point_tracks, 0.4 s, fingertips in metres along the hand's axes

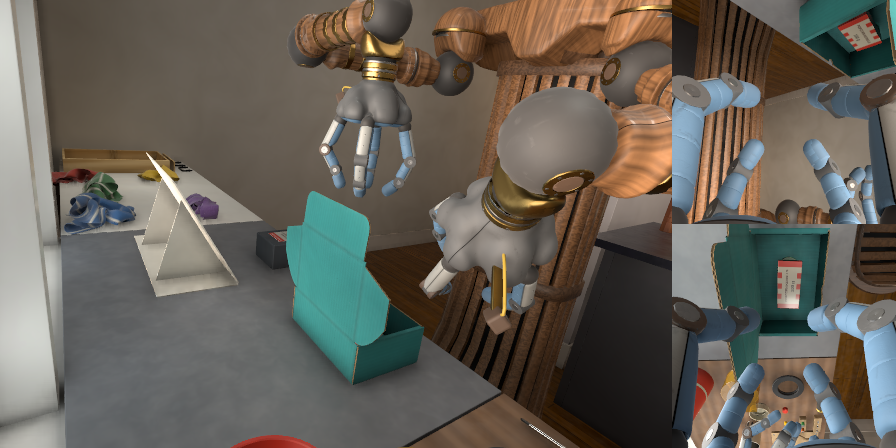R 53 -76 718, -11 95 29, 97 17 -18, 68, tips 0 -44 179, 44 0 179, 0 44 179, -44 0 179. L 191 63 552, 7 45 89, -84 51 -19, 68, tips 0 43 179, 44 0 179, 0 -44 179, -44 0 179. Base. Camera 1323, 11 -95 -29
0: (372.3, 115.7, 0.683)
1: (340.2, 178.4, 0.726)
2: (386.7, 185.6, 0.710)
3 thumb: (0.000, -0.044, 0.179)
4 index: (0.044, 0.000, 0.179)
5 middle: (0.000, 0.044, 0.179)
6 ring: (-0.044, 0.000, 0.179)
10: (492.4, 230.9, 0.445)
11: (444.1, 283.7, 0.544)
12: (491.4, 250.8, 0.560)
13 thumb: (0.000, 0.043, 0.179)
14 index: (0.044, 0.000, 0.179)
15 middle: (0.000, -0.044, 0.179)
16 ring: (-0.044, 0.000, 0.179)
base: (0.000, 0.000, 0.000)

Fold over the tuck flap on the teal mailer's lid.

0: (355.9, 117.8, 0.665)
1: (323.7, 181.9, 0.708)
2: (371.3, 189.4, 0.693)
4 index: (0.043, 0.000, 0.179)
10: (492.3, 231.0, 0.445)
11: (444.0, 283.9, 0.544)
12: (491.4, 250.8, 0.560)
14 index: (0.043, 0.000, 0.179)
16 ring: (-0.043, 0.000, 0.179)
